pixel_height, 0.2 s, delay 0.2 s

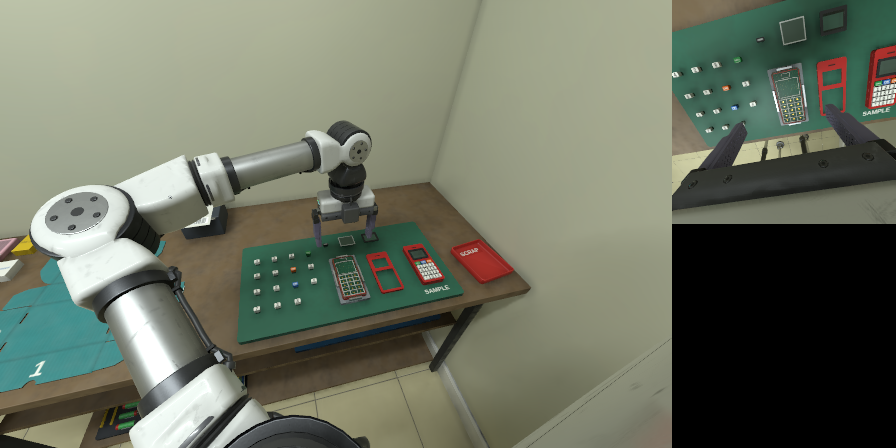R 19 409 428, -1 100 0, 97 1 25, 110. Base. Camera 568, 0 66 76, 100 0 0

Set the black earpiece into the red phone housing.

R337224172500501500460 B500500500
